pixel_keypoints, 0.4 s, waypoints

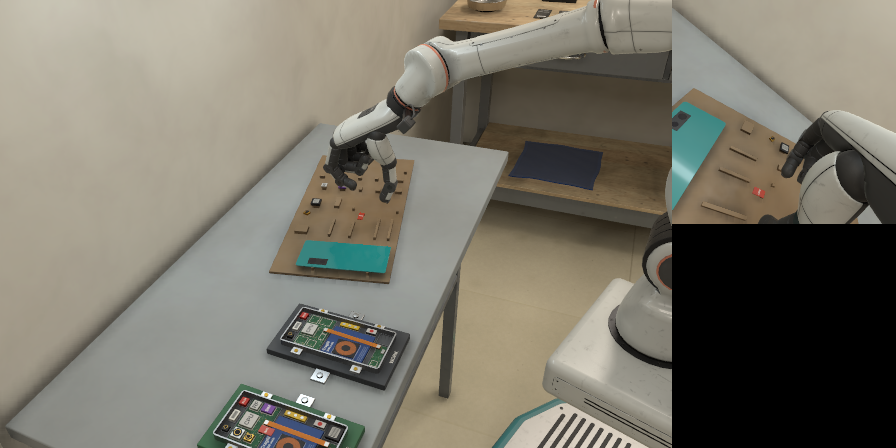R 50 -67 1217, 7 81 58, -93 -17 34, 33, tips 21 18 176, 25 85 157, 9 62 105, -14 57 94, -30 55 85. Base. Camera 706, -5 -82 -57

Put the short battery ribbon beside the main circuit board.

R521376501532456505516452500t503520479i500499500m500500501r500500500l501500500 B500500500
